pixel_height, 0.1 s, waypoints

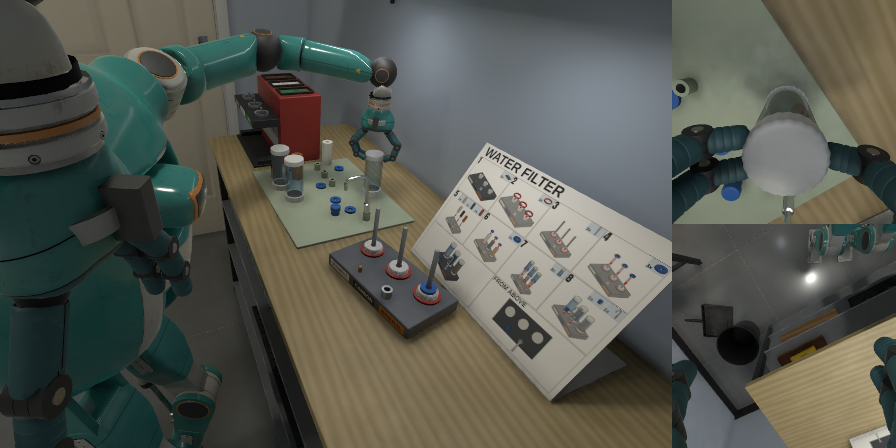R -132 221 163, 0 100 0, 4 0 100, 126, tips 0 -75 146, 12 74 147, -12 74 147. L 127 448 998, 1 100 0, 97 -1 -26, 45, tips 0 34 132, 12 -29 130, -12 -28 130. Base. Camera 571, 3 56 83, 100 -5 0

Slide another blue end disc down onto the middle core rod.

R122353350500500500500 L373161117500499500485t500493497i500507498m500506498 B500500500
